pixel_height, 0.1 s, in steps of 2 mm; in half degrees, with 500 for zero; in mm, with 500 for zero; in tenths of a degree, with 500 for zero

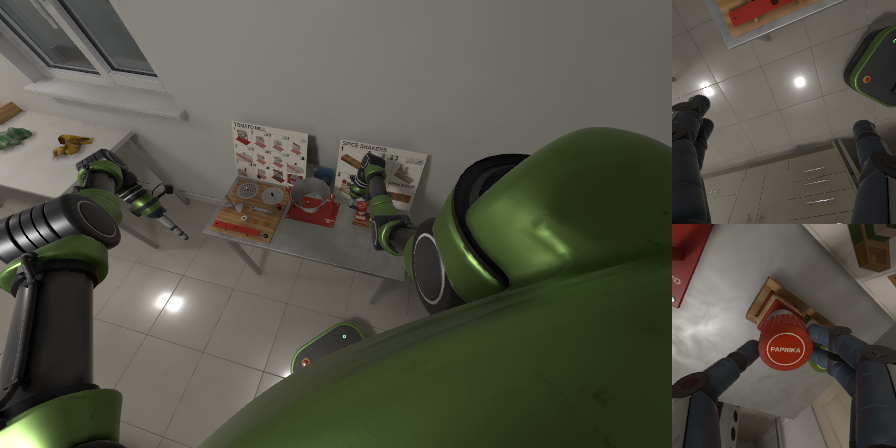R 121 864 610, 18 98 2, 88 -17 45, 41, tips 0 -29 145, 12 29 147, -12 29 146. L -563 661 389, -2 100 3, 77 4 -63, 126, tips 0 75 145, 12 -74 147, -12 -74 147. Base. Camera 1802, 0 86 51, 100 0 0

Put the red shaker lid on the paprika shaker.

R360204468500500500485t500513497i500489498m500490498 L170223570 B500500500
